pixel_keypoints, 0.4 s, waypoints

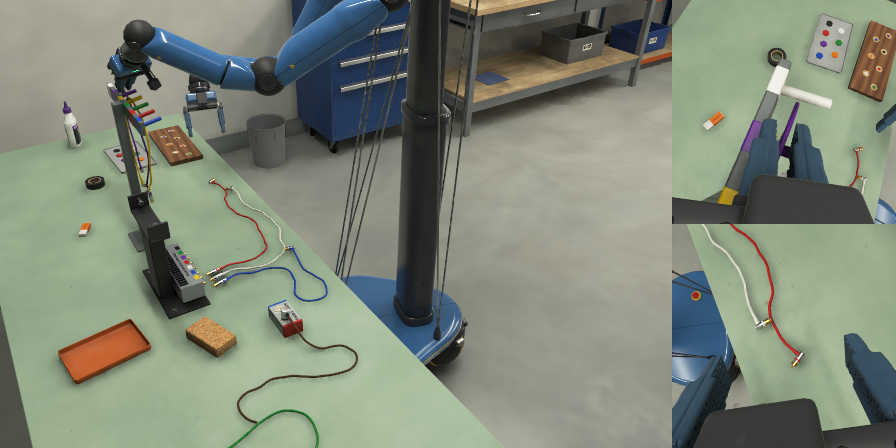R -418 -302 2078, 18 98 -2, -96 17 -23, 94. L -572 -374 1723, -45 35 82, 74 -38 56, 14. Base. Camera 1056, -2 -84 -54

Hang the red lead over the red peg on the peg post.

R364306500 L308237502307272503292278500 B500501500
